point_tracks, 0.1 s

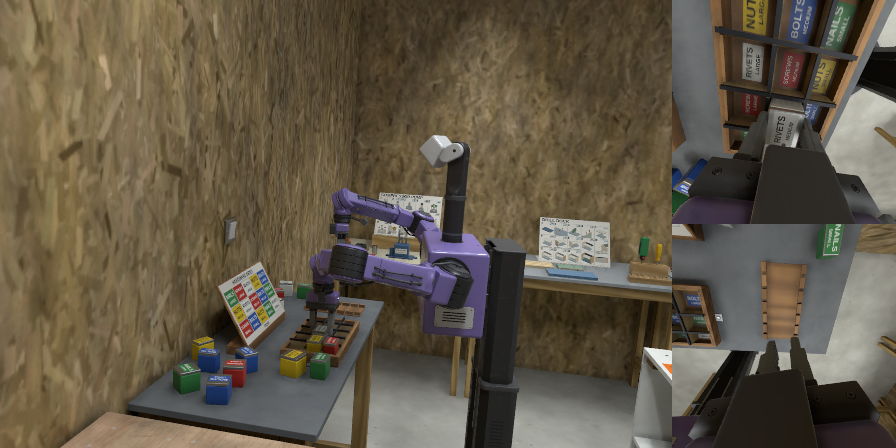R 17 114 2188, -5 99 16, -2 -16 99, 20. L -45 331 1775, -4 99 16, 97 8 -22, 45. Base. Camera 682, 5 -99 -16
0: (341.0, 222.0, 2.168)
1: (339.5, 253.8, 2.168)
2: (339.2, 251.6, 2.207)
10: (322.2, 291.7, 1.756)
11: (330.7, 330.1, 1.768)
12: (310.6, 327.7, 1.782)
base: (0.000, 0.000, 0.000)

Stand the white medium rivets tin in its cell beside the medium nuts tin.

10: (322.0, 294.8, 1.758)
11: (330.1, 333.2, 1.770)
12: (310.8, 330.7, 1.783)
